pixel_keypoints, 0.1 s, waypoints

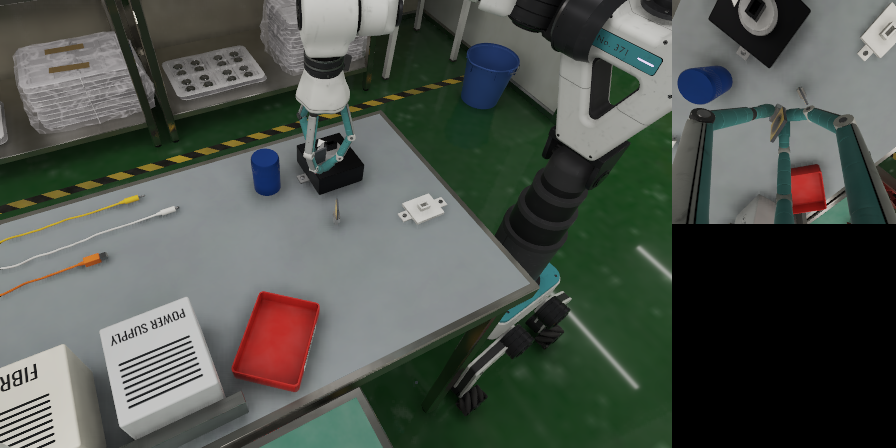R -27 -108 835, -4 62 78, 59 65 -48, 6, tips 0 -19 198, 4 2 199, -4 3 199. Base. Camera 729, 5 -63 -78

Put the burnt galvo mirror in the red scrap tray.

R474393427466461437480478432t500518494i477486488m523486488 B500501500
